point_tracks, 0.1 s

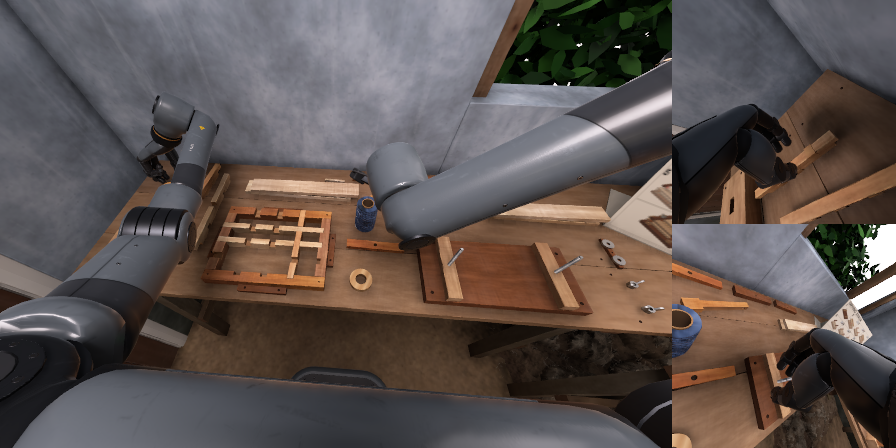R 179 13 509, 12 70 70, 80 -48 34, 26, tips 17 26 123, 25 68 124, 6 68 125, -13 40 67. L -491 -140 724, -1 73 68, 100 5 -3, 27, tips 16 -25 124, 25 -68 125, 6 -69 125, -13 -40 67. Base. Head 4 54. Camera 582, 0 -59 -81
0: (428.8, 182.4, 0.425)
1: (412.8, 234.9, 0.501)
2: (427.8, 224.1, 0.517)
3: (0.017, 0.026, 0.123)
4: (0.025, 0.068, 0.124)
5: (0.006, 0.068, 0.125)
6: (-0.013, 0.040, 0.067)
10: (149.5, 137.0, 0.642)
11: (177.6, 176.4, 0.724)
12: (162.4, 175.8, 0.725)
13: (0.016, -0.025, 0.124)
14: (0.025, -0.068, 0.125)
15: (0.006, -0.069, 0.125)
16: (-0.013, -0.040, 0.067)
base: (0.000, 0.000, 0.000)
head: (0.070, 0.943)

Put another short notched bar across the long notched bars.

0: (429.0, 182.5, 0.425)
1: (413.0, 234.9, 0.501)
2: (428.0, 224.1, 0.517)
3: (0.016, 0.026, 0.123)
4: (0.026, 0.069, 0.125)
10: (148.7, 139.9, 0.648)
11: (176.7, 178.6, 0.730)
12: (161.3, 178.1, 0.731)
13: (0.017, -0.025, 0.124)
14: (0.026, -0.068, 0.125)
16: (-0.013, -0.040, 0.066)
head: (0.072, 0.942)
